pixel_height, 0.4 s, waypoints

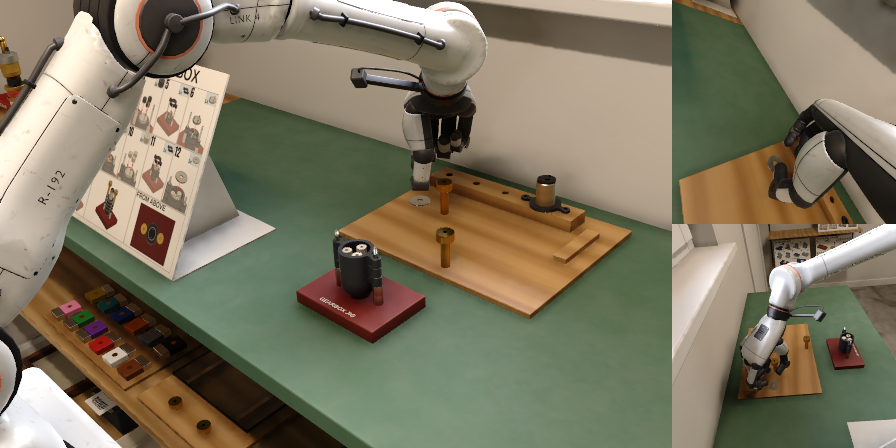R 87 520 1060, -9 100 0, 9 0 100, 19, tips 24 38 155, 24 95 156, 9 62 105, -14 57 94, -30 55 85. Base. Camera 566, -4 49 87, 100 8 0

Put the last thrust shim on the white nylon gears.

R419204001501499499499t501500499i500500500m500500500l500500500 B500500500
